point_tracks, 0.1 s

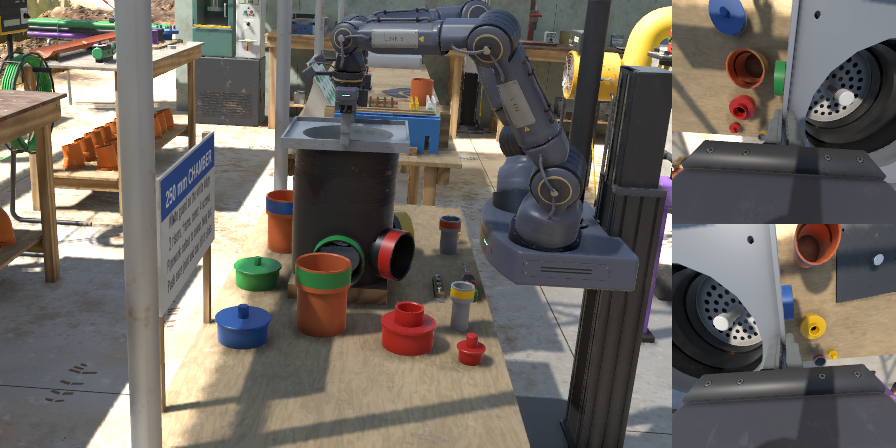R 39 -273 2055, -4 95 31, 7 -31 95, 6. L 21 -188 1785, -4 95 30, 7 -30 95, 6. Base. Camera 1420, 4 -95 -30
0: (352.7, 69.7, 2.018)
1: (350.0, 117.8, 2.043)
2: (350.5, 116.0, 2.067)
10: (347.0, 84.6, 1.749)
11: (344.7, 137.5, 1.797)
12: (344.0, 139.8, 1.773)
base: (0.000, 0.000, 0.000)

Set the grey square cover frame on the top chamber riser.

0: (352.7, 71.1, 2.018)
1: (350.4, 118.8, 2.047)
2: (350.8, 117.4, 2.066)
10: (347.0, 85.7, 1.749)
11: (345.1, 138.8, 1.795)
12: (344.7, 140.6, 1.776)
